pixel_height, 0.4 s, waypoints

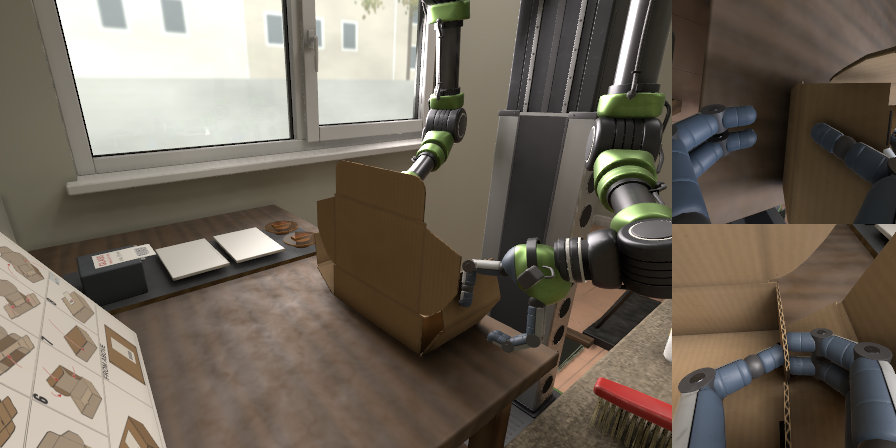R 28 367 716, -72 50 -47, -58 -7 81, 0, tips 0 -6 129, 12 8 130, -12 8 129. L 206 328 466, -61 78 11, -51 -50 70, 46, tips 0 32 129, 12 -31 130, -12 -31 130. Base. Camera 410, -1 34 94, 100 2 0

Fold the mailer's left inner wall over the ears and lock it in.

R350271043499500502500t500513491i500483485m500488494 L441303083499500499501t500500500i500500500m500500500 B500500500
